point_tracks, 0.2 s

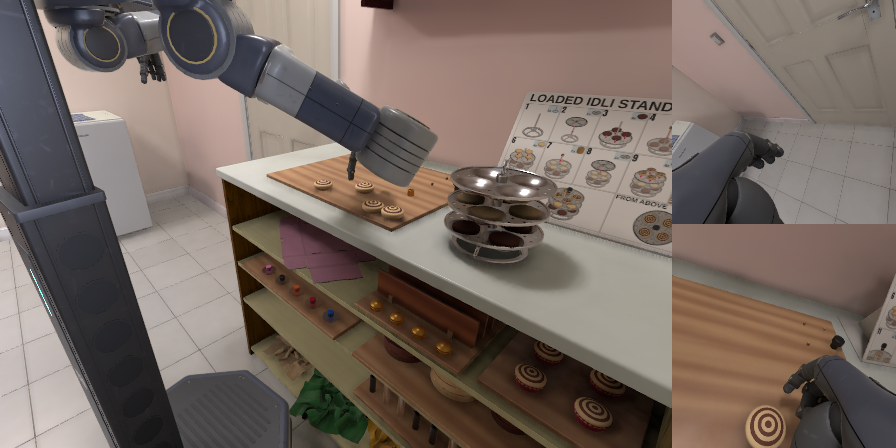R 83 -134 922, -9 76 64, 93 -16 33, 48, tips 15 3 124, 16 90 126, 6 44 74, -10 41 66, -22 39 60. L -578 -461 1097, 1 90 44, -1 44 -90, 96, tips 15 12 123, 21 -106 124, 4 -106 125, -13 -107 122, -28 -104 102. Base. Camera 1230, -1 -90 -44
0: (373.4, 130.5, 0.846)
1: (354.4, 174.1, 0.911)
2: (377.5, 171.2, 0.934)
3: (0.015, 0.003, 0.124)
4: (0.016, 0.090, 0.126)
5: (0.006, 0.044, 0.074)
6: (-0.010, 0.041, 0.066)
7: (-0.022, 0.039, 0.060)
10: (142.9, 34.2, 1.045)
11: (143.2, 78.5, 1.045)
12: (160.8, 76.2, 1.149)
13: (0.015, 0.012, 0.123)
14: (0.021, -0.106, 0.124)
15: (0.004, -0.106, 0.125)
16: (-0.013, -0.107, 0.122)
17: (-0.028, -0.104, 0.102)
base: (0.000, 0.000, 0.000)

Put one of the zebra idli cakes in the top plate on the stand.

0: (373.1, 134.8, 0.851)
1: (355.5, 177.7, 0.918)
2: (375.9, 175.0, 0.938)
3: (0.015, 0.009, 0.124)
4: (0.016, 0.086, 0.126)
5: (0.007, 0.044, 0.074)
6: (-0.010, 0.041, 0.065)
7: (-0.021, 0.039, 0.060)
10: (142.8, 34.2, 1.044)
11: (143.1, 78.5, 1.045)
12: (160.8, 76.2, 1.149)
